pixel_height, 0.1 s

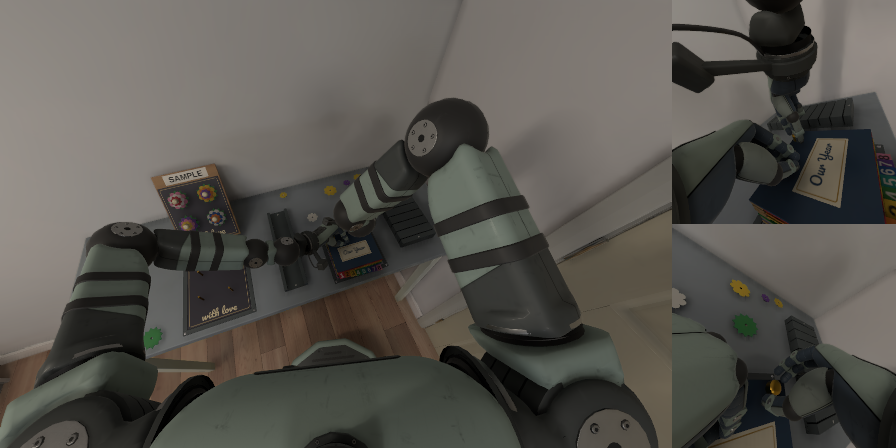R 80 622 381, -1 100 -1, 41 1 91, 27, tips 13 20 104, 20 59 106, 5 59 106, -8 33 55. L 25 621 336, 59 80 4, -36 31 -88, 0, tips 13 -35 104, 20 -41 105, 5 -41 105, -9 -35 50. Base. Head -6 57. Camera 685, 0 84 54, 100 0 0

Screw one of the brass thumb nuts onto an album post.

R360227064500466501501t499500500i500501500m500500500r500500500 L343241060499500501501t500497500i500501500m500501500r500500499
